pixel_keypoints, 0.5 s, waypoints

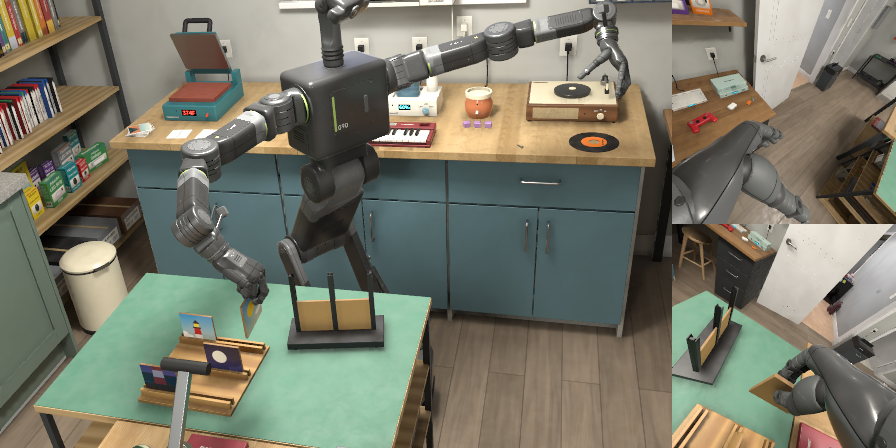R -191 168 1656, 8 82 57, 95 11 -29, 2, tips 15 38 125, 24 55 126, 7 55 125, -10 42 56, -22 42 51. L 760 -403 2073, -55 84 1, -74 -49 46, 96, tips 15 12 123, 21 -106 124, 4 -106 125, -13 -107 122, -28 -104 102. Base. Camera 1215, -9 -86 -50

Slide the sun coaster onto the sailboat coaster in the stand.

R437514511438576509445573515t501510497i499495498m500495498r500500500l500500500 L784238500743278500780302500 B500500500
